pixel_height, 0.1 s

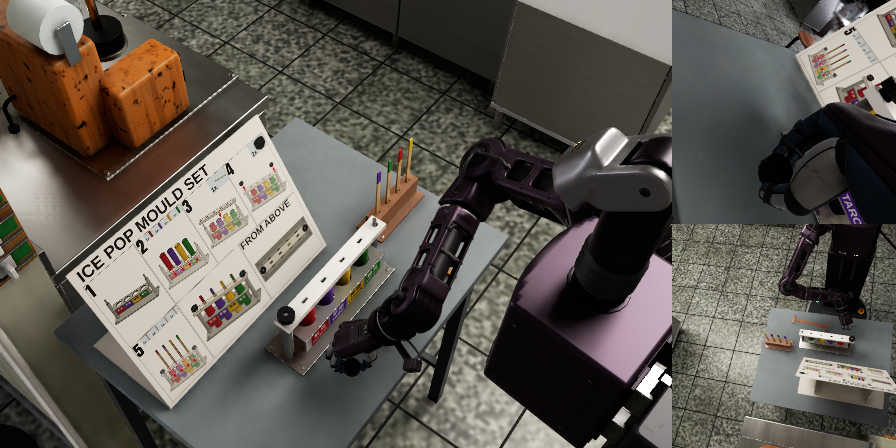R 34 1164 570, 0 100 0, -100 0 -1, 24, tips 13 20 104, 18 58 105, 3 56 106, -10 50 102, -23 52 92. Base. Camera 1220, 0 80 60, 100 -1 0

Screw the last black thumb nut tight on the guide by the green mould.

R359337095500500500485t501510498i500493498m500495498r500499500l500499500 B500500500
